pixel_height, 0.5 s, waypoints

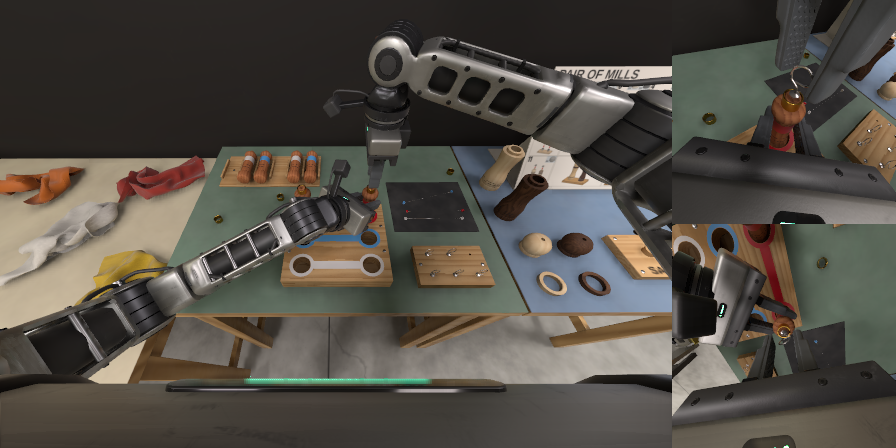R 77 320 345, 0 100 0, 4 0 100, 26. L 78 398 346, 62 47 63, 71 0 -70, 27. Base. Head 0 55. Camera 487, 0 82 57, 100 0 0

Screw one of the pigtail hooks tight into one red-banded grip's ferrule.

R373175167497362499500 L368200089500500500490 B500500500
